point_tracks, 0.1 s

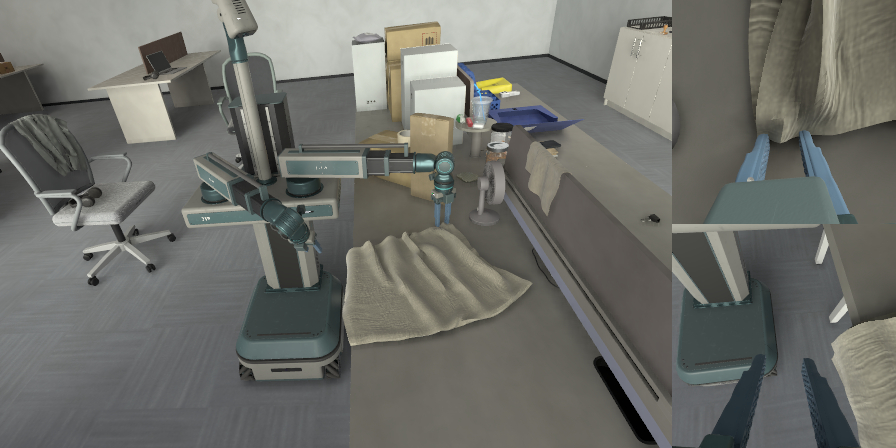R -79 85 1370, 23 38 90, 96 5 -27, 37. L 396 -9 1508, 10 84 53, -92 28 -27, 30. Camera 848, -10 -84 -53
0: (301.0, 235.7, 1.262)
1: (303.9, 247.7, 1.377)
2: (319.8, 248.7, 1.362)
10: (442.5, 192.3, 1.444)
11: (435.4, 222.5, 1.501)
12: (446.9, 218.8, 1.514)

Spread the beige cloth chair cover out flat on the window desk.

0: (301.1, 235.7, 1.262)
1: (304.0, 247.7, 1.377)
2: (319.9, 248.8, 1.362)
10: (442.5, 192.4, 1.444)
11: (436.2, 222.4, 1.502)
12: (446.5, 219.0, 1.514)
